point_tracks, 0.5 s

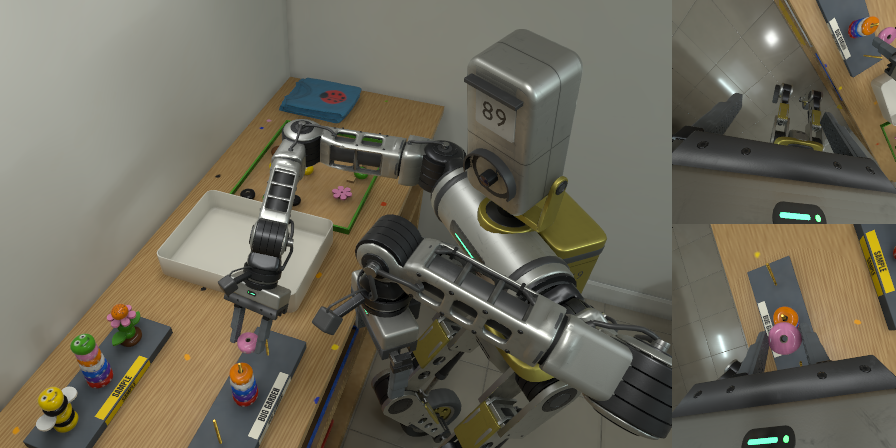R -166 221 1069, -23 94 26, -89 -31 32, 44. L 59 179 785, 0 73 69, -33 -65 69, 110. Base. Camera 1069, 1 -73 -69
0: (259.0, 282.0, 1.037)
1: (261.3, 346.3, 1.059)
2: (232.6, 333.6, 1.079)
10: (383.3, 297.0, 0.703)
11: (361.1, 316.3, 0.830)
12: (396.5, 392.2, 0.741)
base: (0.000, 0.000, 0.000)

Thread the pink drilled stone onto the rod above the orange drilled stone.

0: (251.9, 291.2, 1.025)
1: (252.6, 355.2, 1.048)
2: (227.1, 343.7, 1.066)
10: (383.3, 297.1, 0.703)
11: (361.1, 316.4, 0.830)
12: (396.6, 392.3, 0.741)
